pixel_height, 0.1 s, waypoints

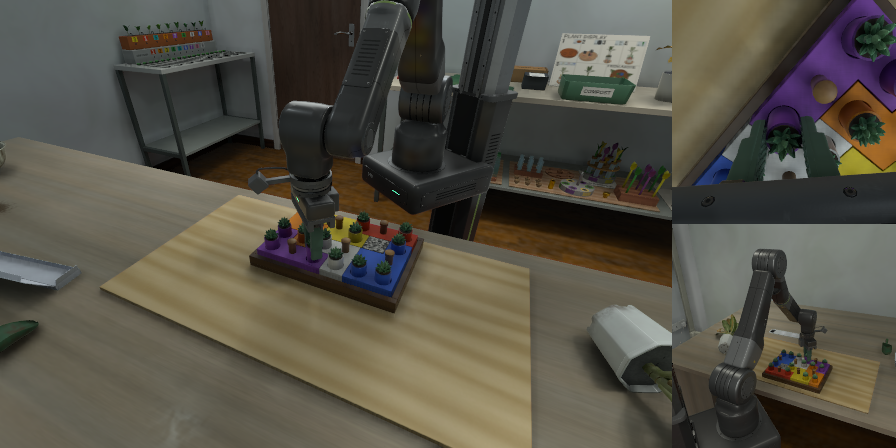R -41 383 511, 0 100 0, -35 0 94, 28. Base. Camera 454, 0 54 84, 100 0 0

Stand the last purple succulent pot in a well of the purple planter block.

R313251061500500500513 B500500500
